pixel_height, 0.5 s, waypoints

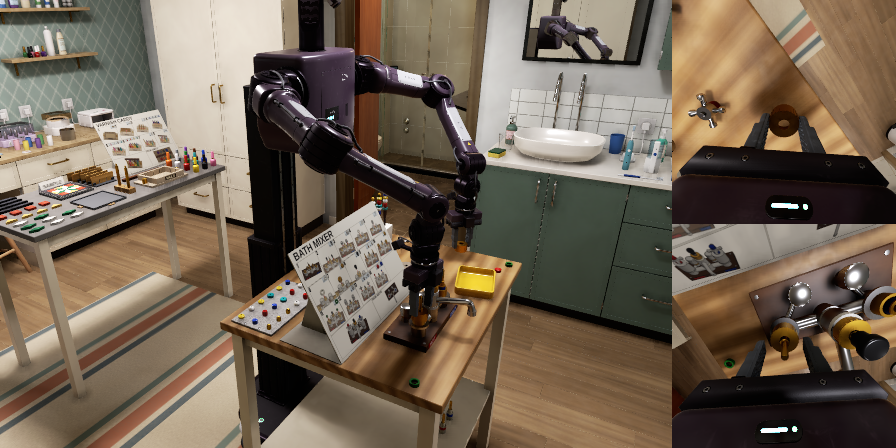R 210 708 1112, 0 100 0, 68 0 73, 53. L 425 763 1592, 0 100 -1, 97 0 26, 41. Base. Camera 814, 0 40 92, 100 1 0

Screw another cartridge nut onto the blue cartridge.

R438325099500500500485 L458234124500477500494 B500500500
